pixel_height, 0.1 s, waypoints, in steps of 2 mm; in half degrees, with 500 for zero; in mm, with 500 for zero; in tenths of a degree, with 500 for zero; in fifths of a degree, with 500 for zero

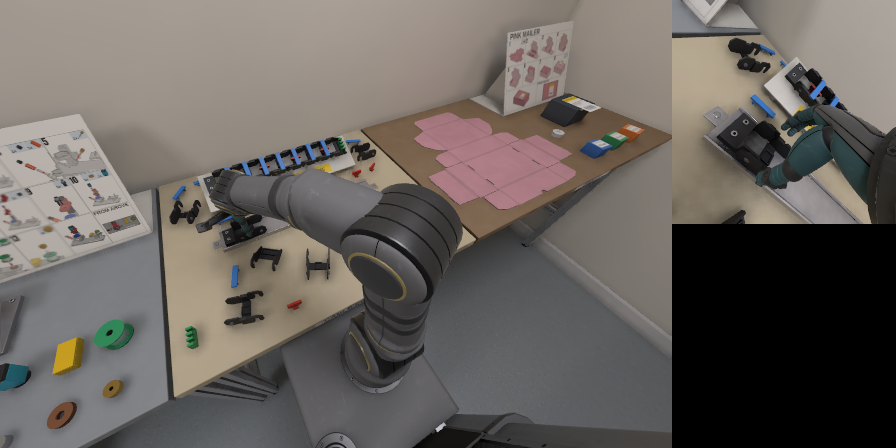R -236 478 386, 0 100 -1, -46 1 89, 67, tips 13 0 104, 18 79 105, 3 79 105. Base. Head -27 52. Camera 1375, 0 78 62, 100 0 0

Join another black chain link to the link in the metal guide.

R242220456500482500502t500499500i500501500m500502500 B501500500 E501500
